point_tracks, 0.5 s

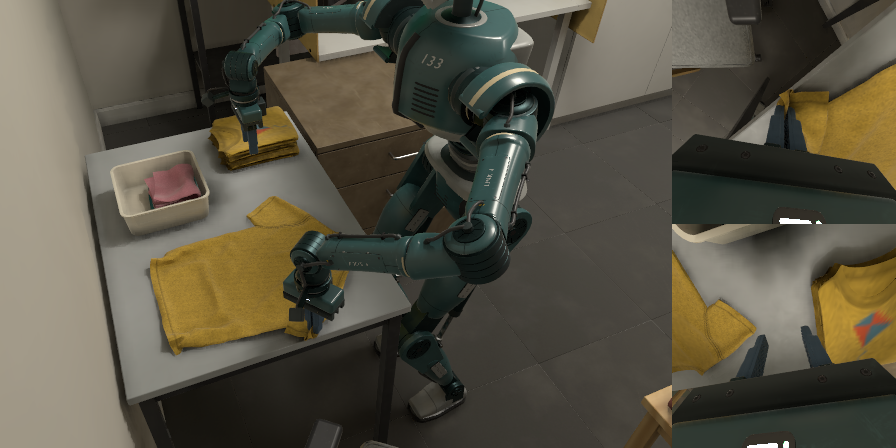R -212 -200 1483, 0 73 68, -38 -63 67, 47. L -42 203 1205, 0 73 68, -85 -35 39, 3. Base. Camera 988, 0 -73 -68
0: (244.1, 99.6, 1.401)
1: (253.2, 149.3, 1.460)
2: (245.4, 134.7, 1.505)
10: (312.2, 284.6, 1.124)
11: (309.1, 321.9, 1.209)
12: (318.7, 326.7, 1.201)
base: (0.000, 0.000, 0.000)

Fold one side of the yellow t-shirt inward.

0: (244.0, 99.6, 1.401)
1: (253.1, 149.3, 1.460)
2: (245.3, 134.7, 1.505)
10: (316.0, 272.2, 1.105)
11: (312.3, 310.9, 1.191)
12: (322.4, 315.3, 1.183)
